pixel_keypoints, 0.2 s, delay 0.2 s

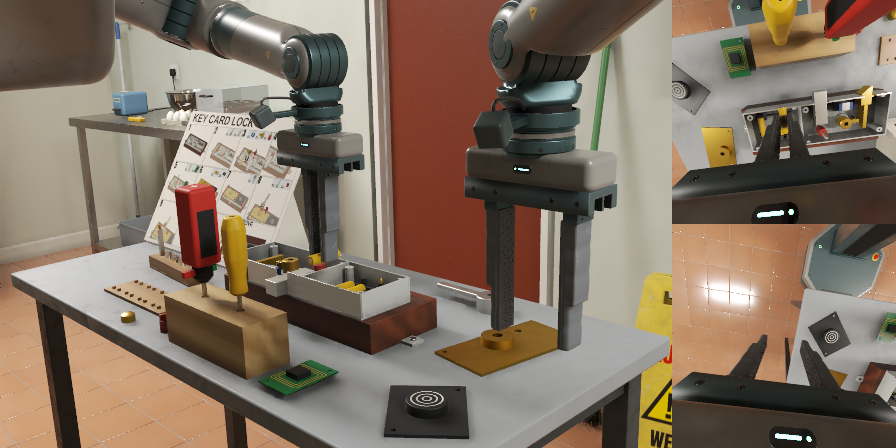R 186 94 727, 5 97 25, -67 -15 72, 62. L -17 37 1079, 4 97 24, -67 -15 73, 13. Base. Camera 417, -5 -97 -24

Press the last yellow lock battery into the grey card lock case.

R699463500 L519427499516550497529556501 B500500500
